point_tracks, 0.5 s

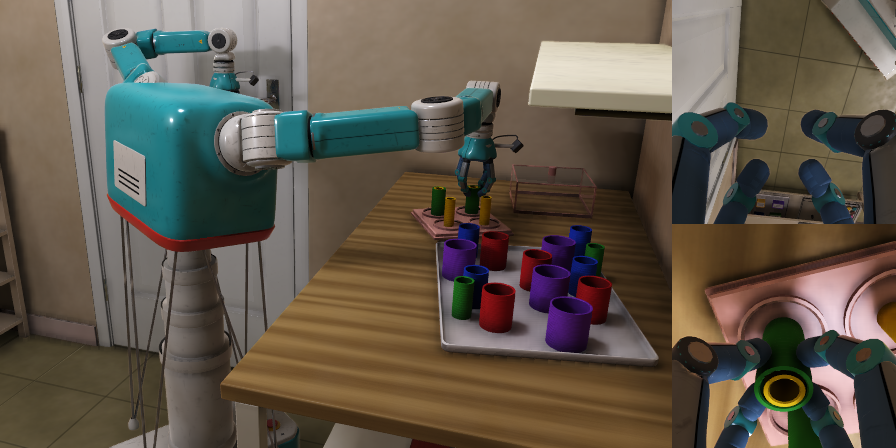R 319 -78 1454, -2 94 33, -75 20 -63, 26, tips 0 -19 122, 19 0 122, 0 20 122, -21 0 122. L -321 -314 1834, -1 94 33, 59 27 -76, 31, tips 0 23 123, 22 0 123, 0 -22 123, -22 0 123. Base. Camera 474, 1 -94 -33
0: (477.6, 137.8, 1.415)
1: (478.9, 187.4, 1.468)
2: (466.6, 190.8, 1.439)
3: (0.000, -0.019, 0.122)
4: (0.019, 0.000, 0.122)
5: (0.000, 0.020, 0.122)
6: (-0.021, 0.000, 0.122)
10: (223.3, 73.4, 1.794)
11: (229.2, 116.7, 1.814)
12: (221.1, 114.2, 1.853)
13: (0.000, 0.023, 0.123)
14: (0.022, 0.000, 0.123)
15: (0.000, -0.022, 0.123)
16: (-0.022, 0.000, 0.123)
base: (0.000, 0.000, 0.000)

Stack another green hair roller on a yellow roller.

0: (478.5, 131.1, 1.408)
1: (481.3, 180.8, 1.466)
2: (466.0, 184.9, 1.430)
3: (0.000, -0.026, 0.123)
4: (0.026, 0.000, 0.122)
5: (0.000, 0.026, 0.123)
6: (-0.026, 0.000, 0.122)
14: (0.023, 0.000, 0.123)
15: (0.000, -0.023, 0.123)
16: (-0.023, 0.000, 0.123)
